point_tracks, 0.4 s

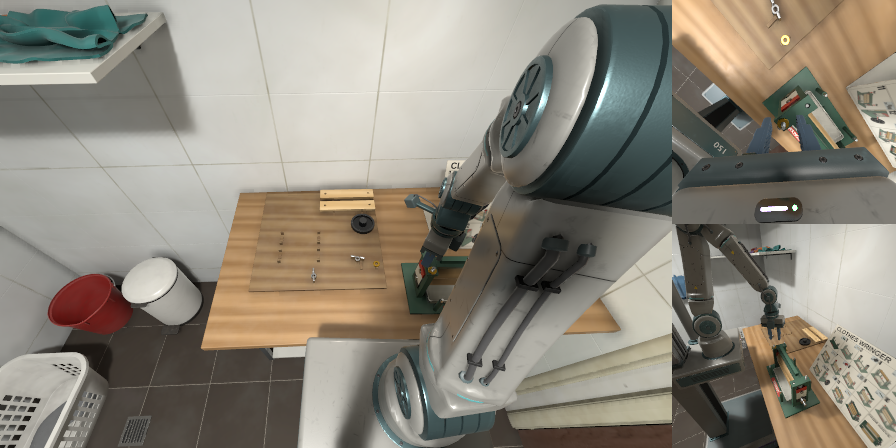R 234 79 671, 0 61 79, 55 -66 51, 35. Base. Camera 1567, 0 -62 -78
0: (444.3, 225.8, 0.576)
1: (424.6, 262.8, 0.657)
2: (432.8, 247.1, 0.685)
base: (0.000, 0.000, 0.000)

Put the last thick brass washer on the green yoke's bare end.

0: (410.3, 213.2, 0.624)
1: (393.4, 247.6, 0.708)
2: (407.2, 236.7, 0.729)
